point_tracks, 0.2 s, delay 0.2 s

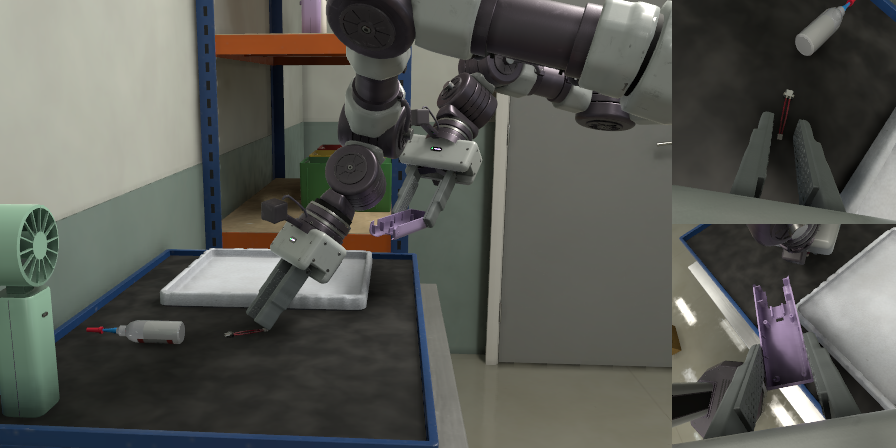R 109 -5 1004, -43 82 -39, -83 -18 53, 40. L -101 126 879, -57 82 -11, -43 -18 89, 23. Camera 308, 0 -98 -20
0: (441.2, 154.6, 1.051)
1: (429.5, 222.9, 0.987)
2: (392.4, 215.6, 1.020)
10: (308.9, 244.4, 0.892)
11: (249.5, 317.3, 0.898)
12: (260.5, 327.5, 0.860)

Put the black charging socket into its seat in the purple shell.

0: (441.3, 154.5, 1.050)
1: (417.5, 220.4, 0.997)
2: (404.3, 217.8, 1.009)
10: (308.7, 251.4, 0.894)
11: (250.3, 325.0, 0.896)
12: (259.2, 333.5, 0.866)
